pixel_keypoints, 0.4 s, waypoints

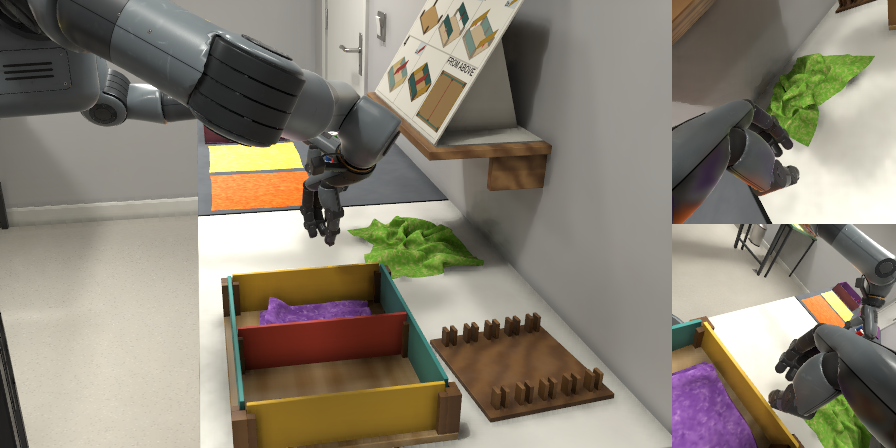R -20 13 1148, -1 93 38, -52 -33 79, 23, tips 17 27 123, 25 67 125, 6 66 125, -14 67 121. L -17 -77 1507, -1 93 38, -98 -9 19, 23, tips 17 -27 123, 25 -66 125, 6 -66 125, -14 -67 121. Base. Camera 1416, 0 -92 -38

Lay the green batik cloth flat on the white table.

R506393542505499541504487541t500499500i500500500m500500500r500500500 L509374487497454489519457486t500501501i500500500m500500500r500500500 B500500500
